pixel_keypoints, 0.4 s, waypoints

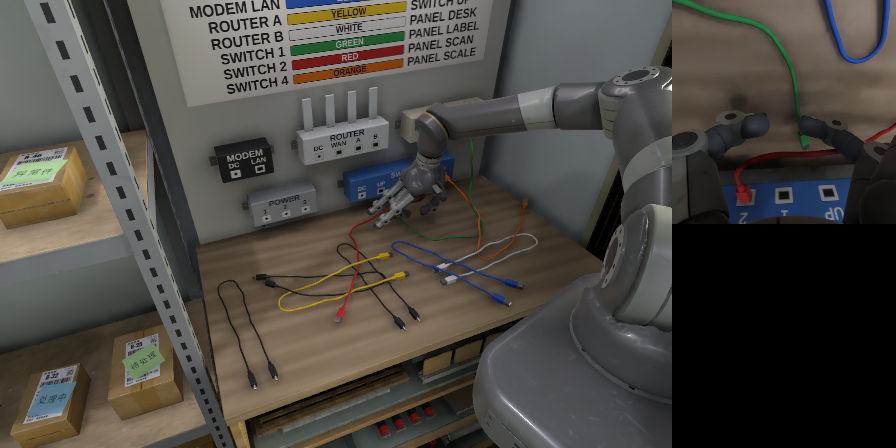R 221 -28 1158, -5 73 68, -96 16 -25, 29, tips 0 -27 158, 30 125 157, 0 25 160, -30 123 159. Base. Camera 711, -4 -81 -59

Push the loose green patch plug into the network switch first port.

R579419498575464508558470500t500499500i500500500m500501500r500502498 B500500500
